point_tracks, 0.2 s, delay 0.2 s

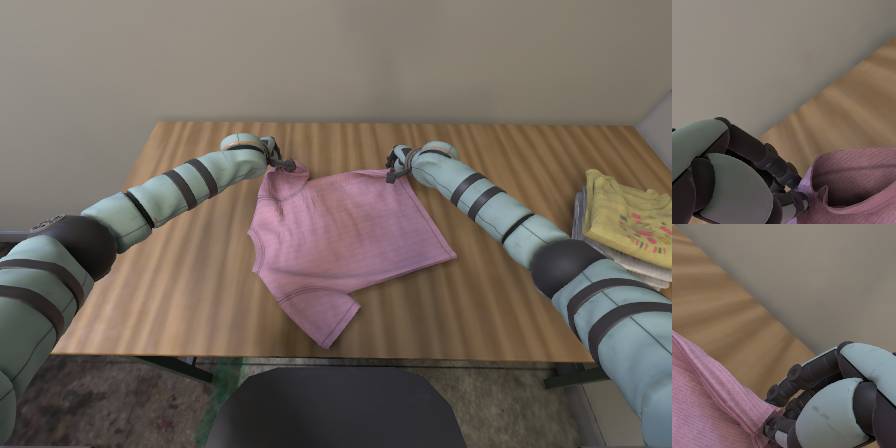R 147 -138 789, -16 38 91, -8 -92 37, 0, tips 12 38 102, 22 44 104, 4 47 104. L -149 -151 760, 13 36 92, 13 92 -38, 0, tips 15 -37 103, 19 -47 106, 4 -43 104. Base. Head 0 52. Camera 615, 0 -56 -83
0: (409.1, 141.2, 0.679)
1: (392.0, 173.3, 0.785)
2: (390.8, 166.7, 0.792)
3: (0.012, 0.038, 0.102)
4: (0.022, 0.044, 0.104)
5: (0.004, 0.047, 0.104)
10: (258.7, 132.4, 0.649)
11: (276.1, 166.3, 0.756)
12: (275.7, 159.6, 0.764)
13: (0.015, -0.037, 0.103)
14: (0.019, -0.047, 0.106)
15: (0.004, -0.043, 0.104)
base: (0.000, 0.000, 0.000)
head: (0.000, 0.906)

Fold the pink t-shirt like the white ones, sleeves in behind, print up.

0: (409.3, 139.1, 0.676)
1: (393.3, 172.3, 0.781)
2: (391.4, 165.8, 0.789)
3: (0.016, 0.058, 0.091)
4: (0.016, 0.031, 0.098)
5: (0.003, 0.041, 0.101)
10: (258.8, 129.5, 0.619)
11: (276.2, 166.5, 0.725)
12: (275.9, 159.6, 0.733)
13: (0.016, -0.060, 0.091)
14: (0.016, -0.027, 0.096)
15: (0.004, -0.037, 0.100)
head: (-0.002, 0.906)
